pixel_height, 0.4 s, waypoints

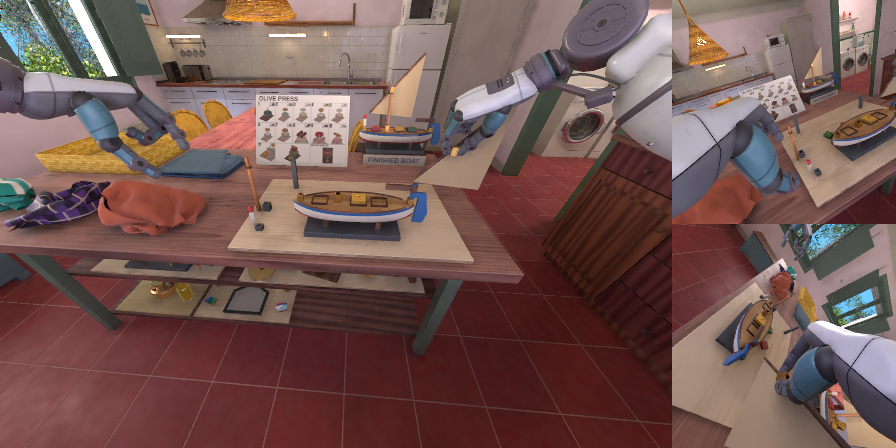R 287 180 536, 0 91 41, -99 -7 15, 1, tips 22 44 153, 24 74 155, 9 56 79. L -326 154 423, 39 90 18, -21 28 -94, 43, tips 22 -14 153, 21 -101 154, 8 -54 93. Base. Camera 412, 0 61 80, 100 0 0

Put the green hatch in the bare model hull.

R455147232500500500499t501507498i501494499m500500500 L221166212509527520501t500500500i500500500m500500500 B500500500
